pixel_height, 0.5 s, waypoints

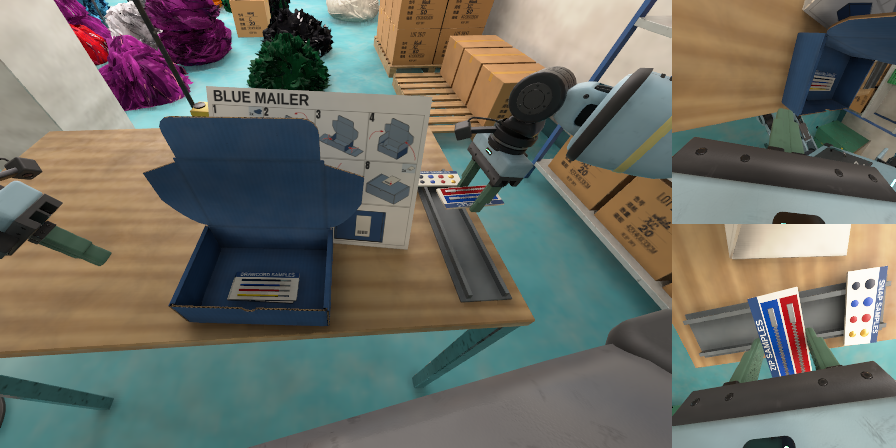R 283 382 400, -14 99 -2, -10 0 99, 57. L -361 333 216, 56 83 -2, 83 -56 -3, 0. Base. Head -13 50. Camera 474, 0 77 64, 100 0 0

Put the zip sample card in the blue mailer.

R471239106499501500492 L097255140500500500500 B500500500 E499500
